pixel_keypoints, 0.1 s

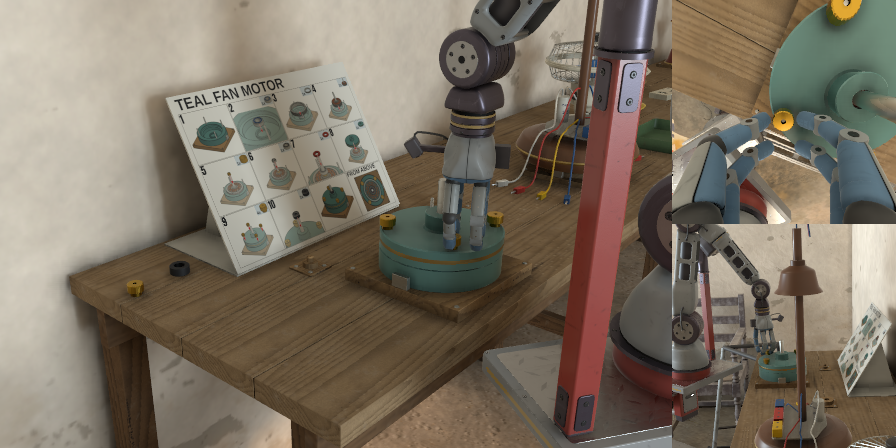R 182 15 1077, 0 93 38, 25 -37 90, 28, tips 19 -22 146, 18 22 147, -18 20 146, -18 -20 146. Base. Camera 530, 0 -93 -38

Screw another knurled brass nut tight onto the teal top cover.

R630390508631519510619502506t500500500i500500500m500502501r500498501
